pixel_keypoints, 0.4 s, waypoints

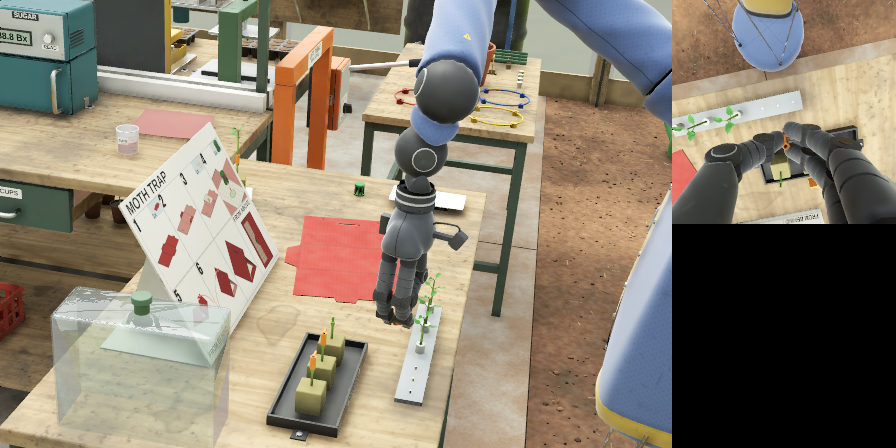R 102 135 1495, -8 91 40, -46 33 -83, 0, tips 0 -10 176, 15 9 177, -15 12 179. Base. Camera 879, 7 -91 -42

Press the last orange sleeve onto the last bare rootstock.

R545523498539624498540634494t500510496i500495498m500488495 B499500500
